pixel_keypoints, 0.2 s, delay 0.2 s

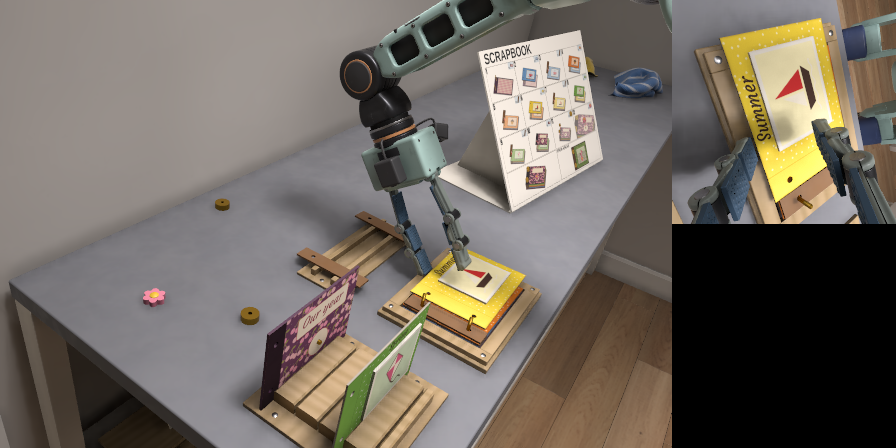R 151 48 836, 37 91 17, 72 -17 -67, 55. Camera 519, 11 -84 -53

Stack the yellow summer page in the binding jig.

R602431464583543493641554486
